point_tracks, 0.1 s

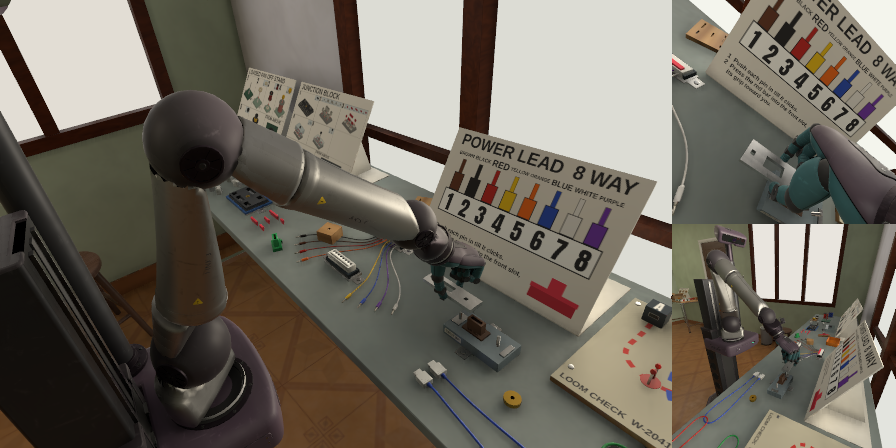R 225 124 823, 12 84 53, 81 -40 44, 18, tips 15 24 124, 15 68 125, 6 45 63, -10 42 56, -22 42 51. Base. Camera 650, -12 -84 -53
0: (452.5, 236.0, 0.760)
1: (444.3, 291.4, 0.815)
2: (457.7, 282.4, 0.832)
3: (0.015, 0.024, 0.124)
4: (0.015, 0.068, 0.125)
5: (0.006, 0.045, 0.063)
6: (-0.010, 0.042, 0.056)
7: (-0.022, 0.042, 0.051)
base: (0.000, 0.000, 0.000)

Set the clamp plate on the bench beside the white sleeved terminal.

0: (432.0, 227.5, 0.807)
1: (428.2, 278.7, 0.865)
2: (436.0, 273.7, 0.875)
3: (0.016, 0.035, 0.122)
4: (0.017, 0.056, 0.122)
5: (0.006, 0.045, 0.062)
6: (-0.011, 0.042, 0.056)
7: (-0.021, 0.041, 0.051)
